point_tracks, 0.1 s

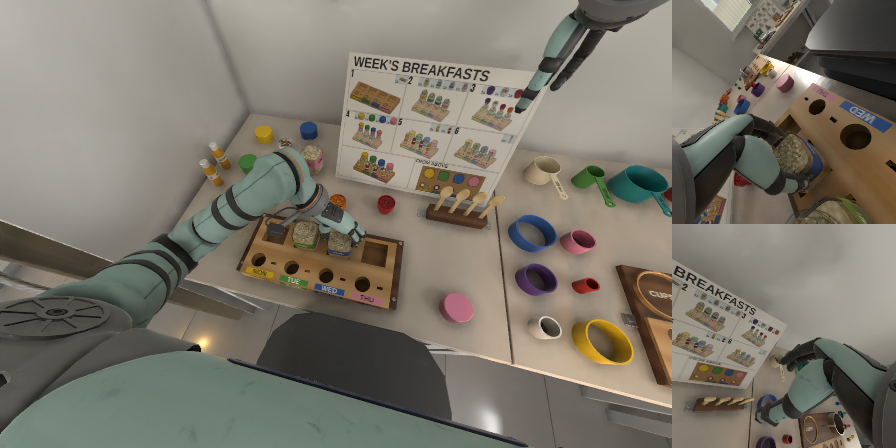R 264 -175 292, 3 49 87, 75 -59 30, 63, tips 12 1 105, 18 77 106, 3 77 105. L 10 35 500, 4 49 87, -97 -18 15, 48, tips 13 -9 104, 18 -69 105, 3 -70 105. Base. Head 13 52. Camera 1324, -3 -49 -87
0: (645.9, -55.8, 0.187)
1: (521.7, 102.7, 0.279)
2: (551.9, 76.6, 0.305)
3: (0.012, 0.001, 0.105)
4: (0.018, 0.077, 0.106)
5: (0.003, 0.077, 0.105)
10: (338.1, 209.4, 0.395)
11: (324.9, 235.8, 0.505)
12: (354.5, 241.6, 0.495)
13: (0.013, -0.009, 0.104)
14: (0.018, -0.069, 0.105)
15: (0.003, -0.070, 0.105)
base: (0.000, 0.000, 0.000)
head: (0.227, 0.911)

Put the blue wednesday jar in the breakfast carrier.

0: (646.1, -55.8, 0.187)
1: (521.9, 102.8, 0.279)
2: (552.1, 76.7, 0.304)
10: (338.1, 210.0, 0.397)
11: (328.0, 236.7, 0.505)
12: (351.2, 241.3, 0.497)
13: (0.015, -0.036, 0.098)
14: (0.017, -0.051, 0.102)
15: (0.004, -0.061, 0.103)
